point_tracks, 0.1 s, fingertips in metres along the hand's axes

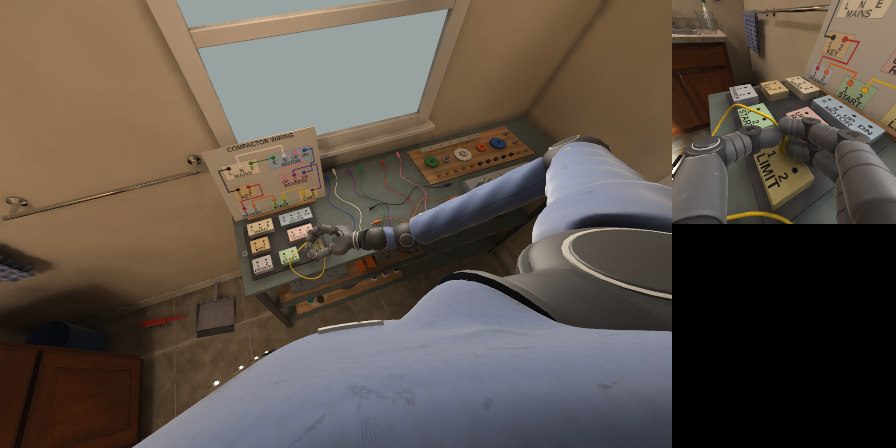R -103 67 909, -90 7 43, 18 -83 52, 0, tips 0 -14 160, 15 2 159, -15 12 162. Base. Head -19 58. Camera 1734, 0 -52 -85
0: (336.5, 239.7, 0.858)
1: (306.6, 243.4, 0.904)
2: (307.9, 238.7, 0.915)
3 thumb: (0.000, -0.014, 0.160)
4 index: (0.015, 0.002, 0.159)
5 middle: (-0.015, 0.012, 0.162)
base: (0.000, 0.000, 0.000)
head: (-0.335, 1.017)

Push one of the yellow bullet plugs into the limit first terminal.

0: (337.0, 240.4, 0.863)
1: (307.6, 244.3, 0.911)
2: (308.8, 239.6, 0.921)
3 thumb: (0.000, 0.005, 0.146)
4 index: (0.015, -0.009, 0.151)
5 middle: (-0.015, -0.005, 0.151)
